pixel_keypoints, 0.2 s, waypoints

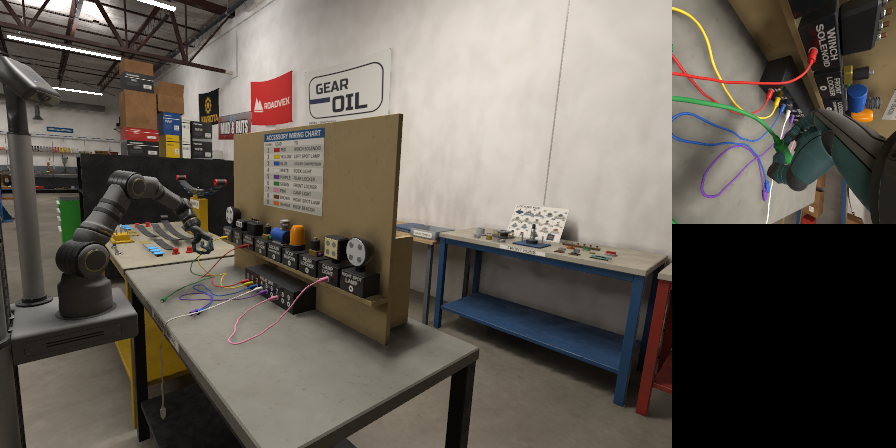R -539 122 1419, -4 93 -37, 98 11 18, 4, tips 15 27 90, 15 49 91, 6 37 52. Base. Camera 1383, 4 -99 -15

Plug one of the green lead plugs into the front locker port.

R378493502374534502377535502t501509496i502491495m500500500 B500500500
